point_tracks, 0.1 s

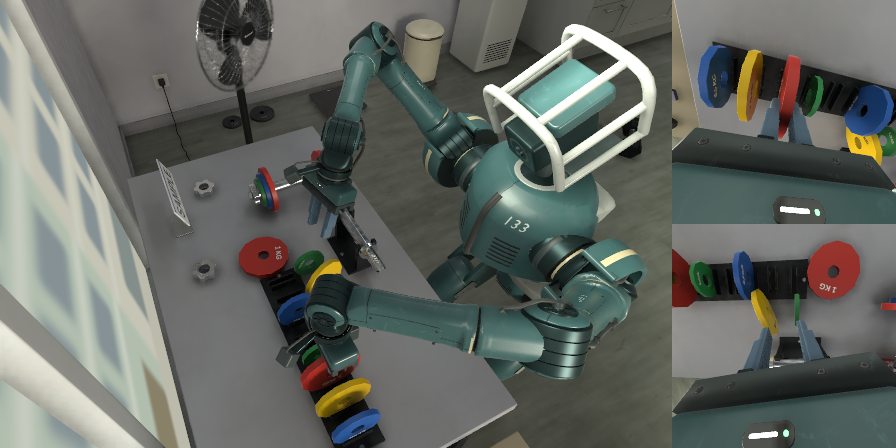R -34 3 928, -21 77 60, -61 -59 53, 36. L -9 247 806, -1 66 76, -44 -68 58, 13. Base. Camera 1732, 1 -66 -75
0: (330.6, 176.2, 0.855)
1: (326.7, 232.6, 0.913)
2: (310.8, 216.7, 0.943)
10: (329.7, 328.2, 0.716)
11: (325.8, 352.3, 0.816)
12: (333.8, 368.1, 0.797)
base: (0.000, 0.000, 0.000)

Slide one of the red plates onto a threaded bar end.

0: (343.9, 187.2, 0.881)
1: (335.8, 243.6, 0.927)
2: (317.9, 228.7, 0.955)
10: (330.1, 325.7, 0.712)
11: (327.4, 353.4, 0.808)
12: (332.3, 362.9, 0.796)
